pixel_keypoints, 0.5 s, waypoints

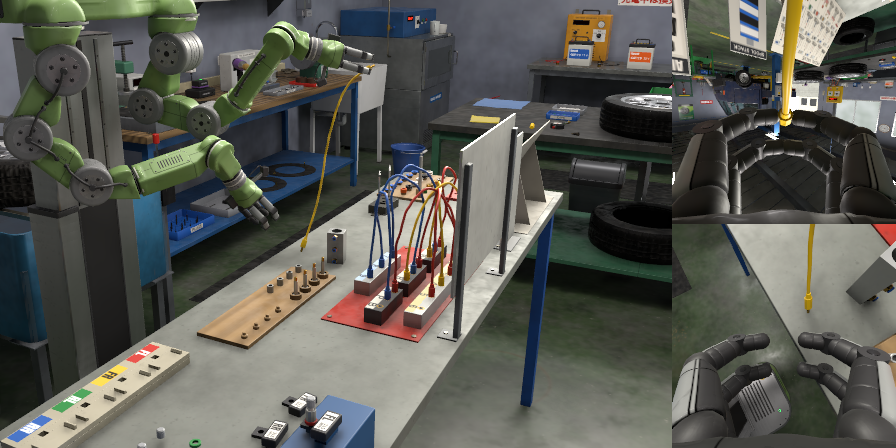R -189 -5 1906, 45 68 58, 58 27 -77, 27, tips 18 -21 131, 18 22 131, -18 22 130, -18 -22 130. L 94 -428 1880, 93 16 32, -26 -32 91, 9, tips 18 13 130, 18 -12 130, -18 -5 129, -18 6 129. Base. Camera 720, 1 -94 -34

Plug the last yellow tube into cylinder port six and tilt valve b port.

R407448500426491502435499499t500500500i500499500m500500500r500500500 L492243500532259497535260502t500492495i501513492m500511493r500490494 B500500500
